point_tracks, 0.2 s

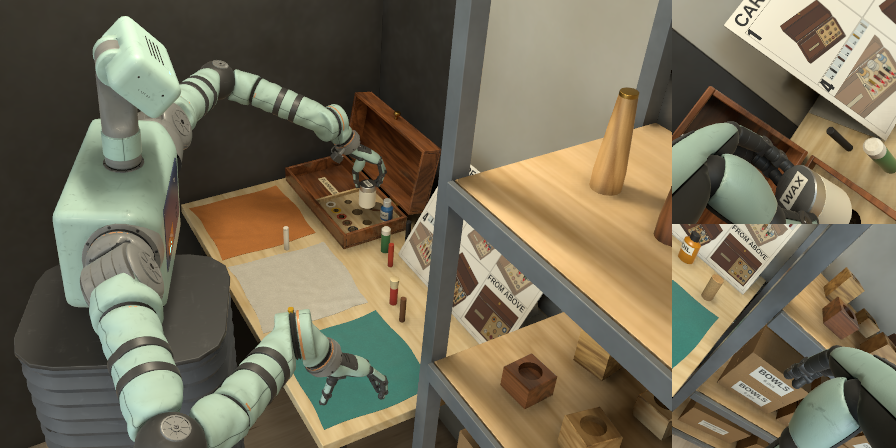R 28 296 1321, -1 81 59, 97 -13 19, 81, tips 13 -10 103, 18 89 104, 3 90 105. L 83 -104 1937, 0 81 59, -98 12 -17, 35, tips 12 -13 105, 17 -62 106, 3 -60 105. Base. Camera 1218, 0 -81 -59
0: (352.2, 344.5, 1.250)
1: (322.5, 399.2, 1.311)
2: (378.9, 389.0, 1.330)
3: (0.013, -0.010, 0.103)
4: (0.018, 0.089, 0.104)
5: (0.003, 0.090, 0.105)
10: (369.0, 140.8, 1.867)
11: (357.0, 183.3, 1.933)
12: (378.2, 181.0, 1.942)
13: (0.012, -0.013, 0.105)
14: (0.017, -0.062, 0.106)
15: (0.003, -0.060, 0.105)
base: (0.000, 0.000, 0.000)

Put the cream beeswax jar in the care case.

0: (352.3, 344.7, 1.250)
1: (322.6, 399.4, 1.311)
2: (379.0, 389.2, 1.330)
10: (372.1, 133.1, 1.899)
11: (362.9, 174.9, 1.965)
12: (378.2, 173.1, 1.973)
13: (0.014, -0.031, 0.102)
14: (0.017, -0.050, 0.103)
15: (0.004, -0.055, 0.104)
